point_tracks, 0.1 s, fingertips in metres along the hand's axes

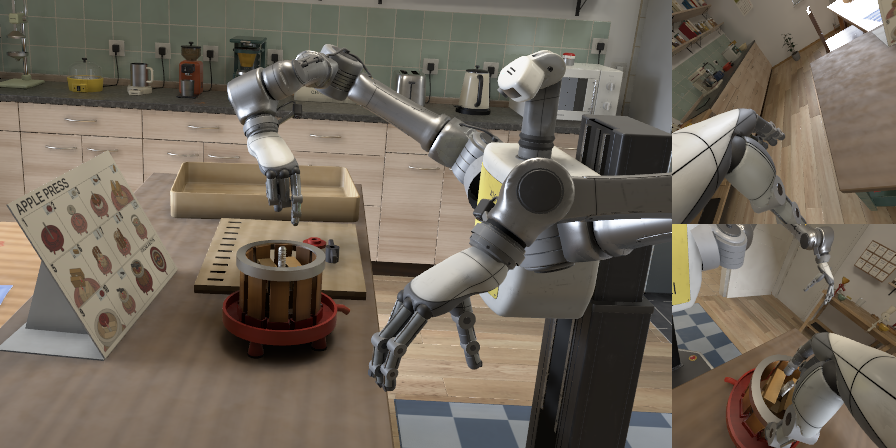R -89 -23 1359, 7 93 35, 37 31 -88, 47, tips 12 7 133, 16 92 134, 7 47 80, -11 44 71. L 107 163 863, -6 95 31, 92 -7 38, 104, tips 9 10 133, 25 -112 135, 6 -113 135, -11 -113 131. Camera 625, 6 -95 -31
0: (280.7, 147.7, 1.316)
1: (281.1, 205.4, 1.388)
2: (292.4, 215.9, 1.330)
3 thumb: (0.012, 0.007, 0.133)
4 index: (0.016, 0.092, 0.134)
5 middle: (0.007, 0.047, 0.080)
6 ring: (-0.011, 0.044, 0.071)
10: (436.1, 266.9, 0.826)
11: (470.7, 355.0, 0.886)
12: (378.4, 369.4, 0.840)
13 thumb: (0.009, 0.010, 0.133)
14 index: (0.025, -0.112, 0.135)
15 middle: (0.006, -0.113, 0.135)
16 ring: (-0.011, -0.113, 0.131)

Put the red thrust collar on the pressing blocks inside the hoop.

0: (282.4, 148.0, 1.365)
1: (285.9, 204.2, 1.434)
2: (294.2, 212.9, 1.382)
3 thumb: (0.013, 0.014, 0.128)
4 index: (0.016, 0.087, 0.129)
5 middle: (0.007, 0.047, 0.081)
10: (435.8, 266.9, 0.826)
11: (470.5, 355.0, 0.886)
12: (378.1, 369.5, 0.840)
